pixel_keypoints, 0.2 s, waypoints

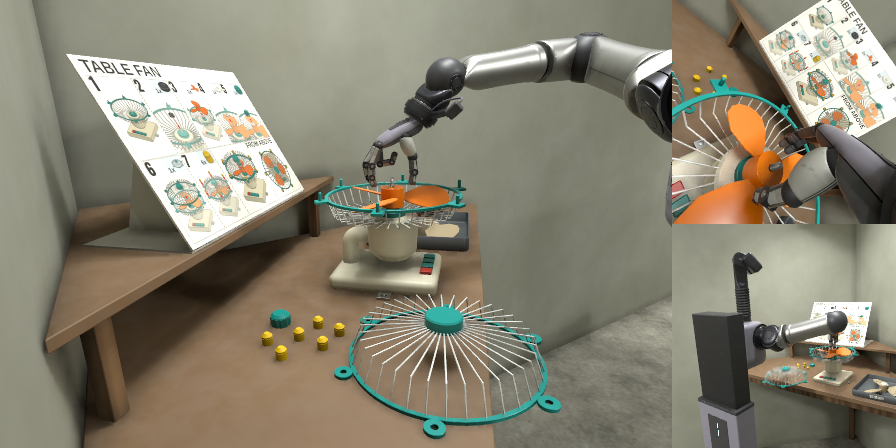R 105 -83 786, 5 96 28, -100 4 4, 58, tips 13 3 105, 20 75 106, 5 74 106, -8 34 55. Base. Camera 1096, -4 -96 -27

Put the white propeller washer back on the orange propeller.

R554316491578415492532418492t500500500i500500500m500500500r500500499 B500500500
